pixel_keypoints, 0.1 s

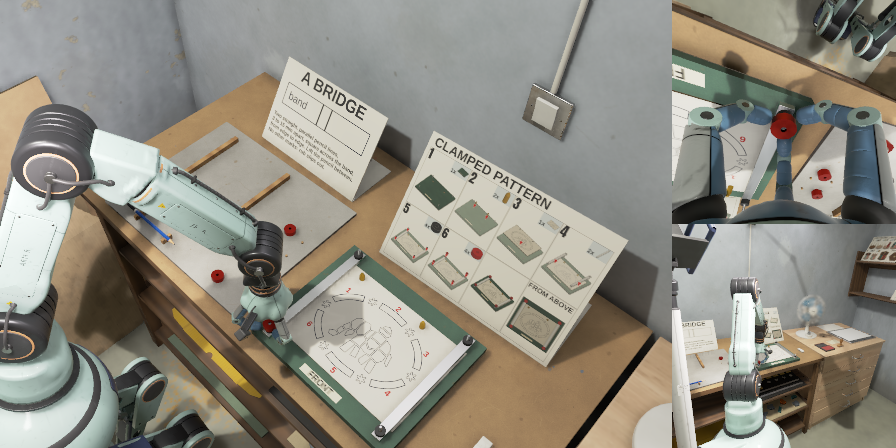R -130 203 1255, -2 63 77, -59 -63 50, 31, tips 0 -23 132, 21 12 132, -20 12 132. Base. Camera 1147, 1 -63 -78

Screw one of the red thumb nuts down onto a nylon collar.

R430602500443658506425646494t500505500i496498500m504498500
